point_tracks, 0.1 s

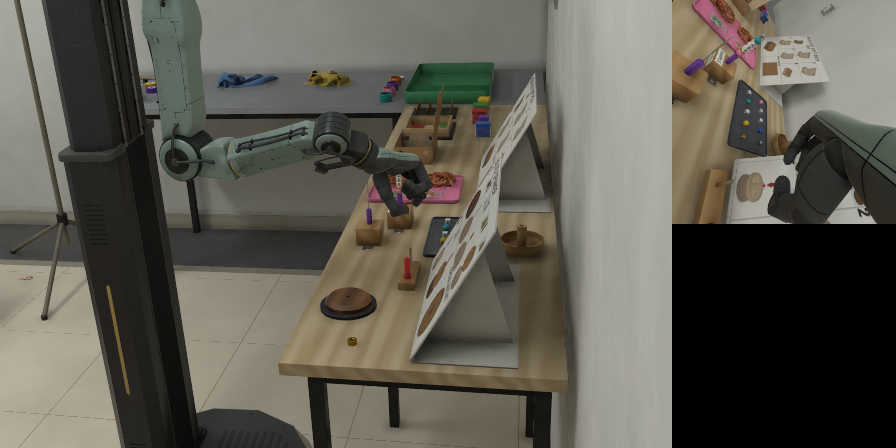R 168 -29 1784, 46 88 14, 66 -44 61, 10, tips 22 36 129, 24 77 130, 8 52 90, -13 48 80. Camera 1621, -6 -92 -39
0: (388.0, 159.8, 1.767)
1: (408.8, 212.5, 1.774)
2: (417.1, 206.6, 1.793)
3: (0.022, 0.036, 0.129)
4: (0.024, 0.077, 0.130)
5: (0.008, 0.052, 0.090)
6: (-0.013, 0.048, 0.080)

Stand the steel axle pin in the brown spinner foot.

0: (387.8, 175.5, 1.781)
1: (408.3, 227.7, 1.788)
2: (416.7, 221.6, 1.806)
3: (0.022, 0.035, 0.128)
6: (-0.014, 0.048, 0.080)
